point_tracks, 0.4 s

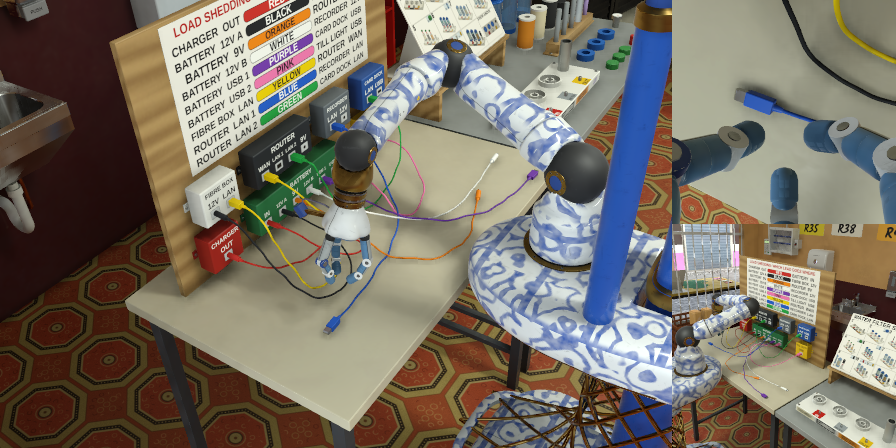R 7 95 1342, -11 90 43, 72 -22 66, 28, tips 0 -22 147, 19 11 147, -19 11 147. Base. Camera 975, -8 -80 -60
0: (346.0, 216.3, 1.291)
1: (329.7, 276.1, 1.326)
2: (347.6, 269.3, 1.357)
3: (0.000, -0.022, 0.147)
4: (0.019, 0.011, 0.147)
5: (-0.019, 0.011, 0.147)
base: (0.000, 0.000, 0.000)

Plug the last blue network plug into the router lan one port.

0: (339.5, 235.6, 1.284)
1: (328.7, 297.1, 1.316)
2: (343.1, 287.4, 1.352)
